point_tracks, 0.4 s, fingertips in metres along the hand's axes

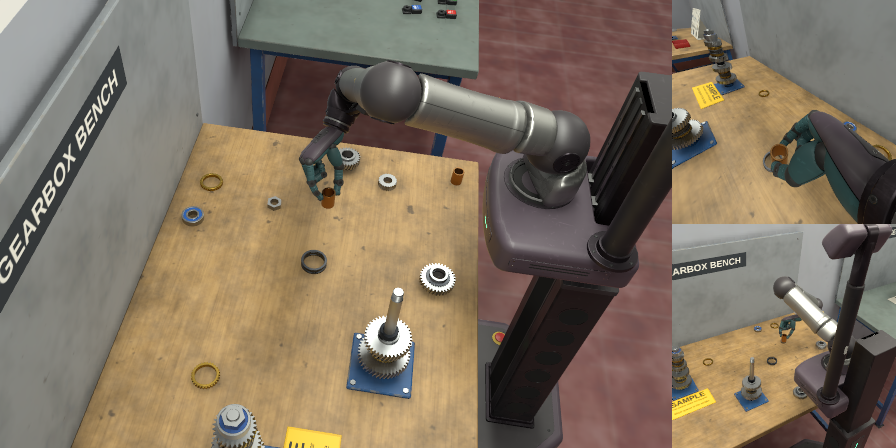R -20 -68 1444, 19 93 30, -90 29 -32, 14, tips 15 25 124, 15 63 125, 6 45 63, -10 42 56, -22 42 51. Base. Camera 1236, 6 -65 -76
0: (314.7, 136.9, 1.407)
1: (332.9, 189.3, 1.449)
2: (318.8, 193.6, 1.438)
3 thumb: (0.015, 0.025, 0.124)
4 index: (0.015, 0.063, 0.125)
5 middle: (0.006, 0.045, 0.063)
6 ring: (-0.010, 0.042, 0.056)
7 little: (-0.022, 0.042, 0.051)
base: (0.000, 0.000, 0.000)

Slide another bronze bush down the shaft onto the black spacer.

0: (332.9, 147.7, 1.295)
1: (351.2, 204.2, 1.336)
2: (342.4, 207.5, 1.329)
3 thumb: (0.017, 0.042, 0.119)
4 index: (0.018, 0.046, 0.119)
